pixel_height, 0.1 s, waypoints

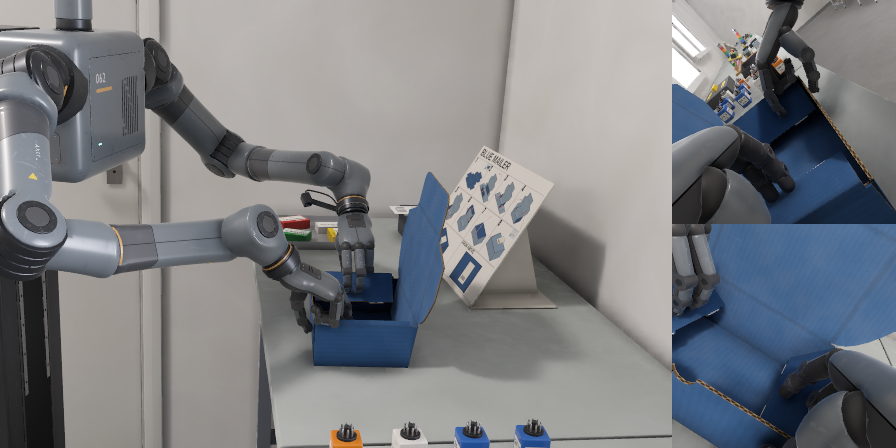R -2 541 1288, 4 98 17, 100 -5 7, 24, tips 23 30 122, 28 97 124, 6 44 74, -13 40 66. L 54 531 1487, 5 99 -13, -16 13 98, 46, tips 17 -15 124, 26 -75 125, 6 -78 125, -13 -40 67. Base. Camera 600, 1 27 96, 100 -5 0

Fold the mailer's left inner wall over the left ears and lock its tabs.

R316333044502499502499t500501500i500500500m500500501r500500501 L349286057505501484494t500496499i499504500m500503499r500500500 B500500500
